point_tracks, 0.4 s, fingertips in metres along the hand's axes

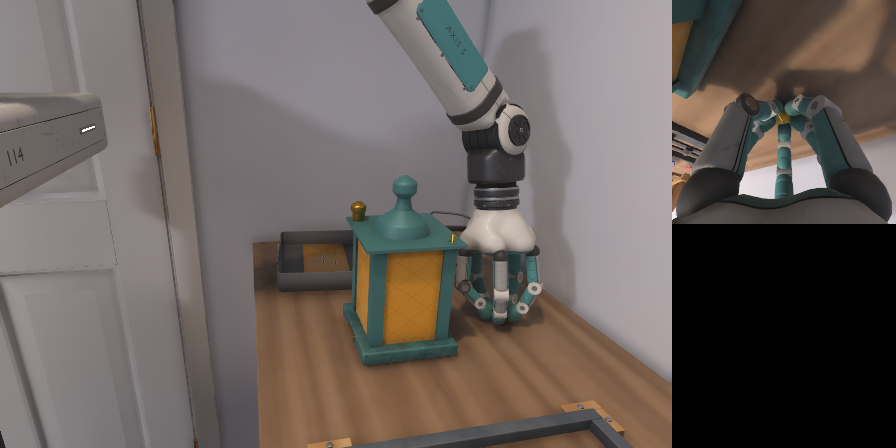R 234 124 618, 7 99 14, 100 -7 4, 17, tips 0 -16 146, 15 -5 146, 8 13 147, -10 15 146, -17 -6 146. Base. Camera 342, 1 -94 -34
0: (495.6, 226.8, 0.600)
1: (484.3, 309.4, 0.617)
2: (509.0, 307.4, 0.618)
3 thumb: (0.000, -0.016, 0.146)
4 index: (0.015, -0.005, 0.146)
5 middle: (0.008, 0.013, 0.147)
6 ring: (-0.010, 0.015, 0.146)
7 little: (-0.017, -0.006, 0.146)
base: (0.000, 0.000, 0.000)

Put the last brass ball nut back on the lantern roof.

0: (495.8, 224.8, 0.599)
1: (489.7, 307.1, 0.616)
2: (503.8, 306.0, 0.617)
3 thumb: (0.000, 0.004, 0.133)
4 index: (-0.012, 0.003, 0.126)
5 middle: (-0.007, -0.013, 0.125)
6 ring: (0.006, -0.009, 0.126)
7 little: (0.010, 0.004, 0.127)
